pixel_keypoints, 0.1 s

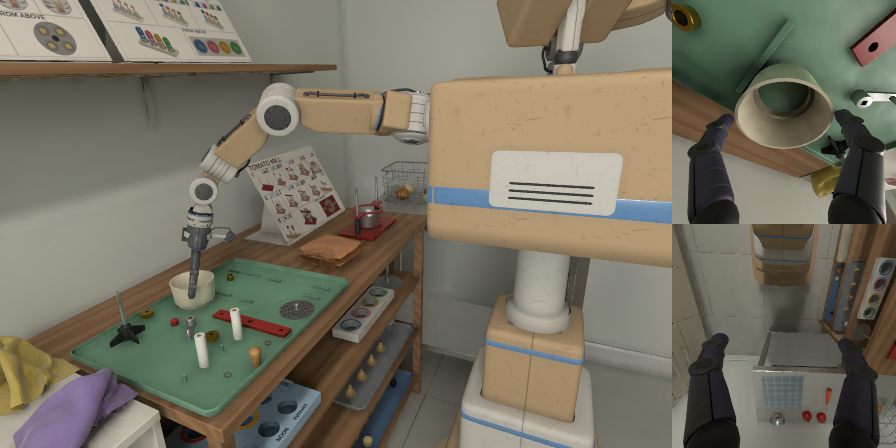R 535 -188 1039, 5 94 32, -88 -11 46, 126, tips 0 -74 146, 0 74 147. L -358 140 1046, -20 95 25, 30 30 -91, 122, tips 0 69 146, 0 -69 147. Base. Camera 518, -5 -94 -33

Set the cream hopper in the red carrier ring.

R719311500i500500500 L363517501357602505357568498i500500500 B500500500
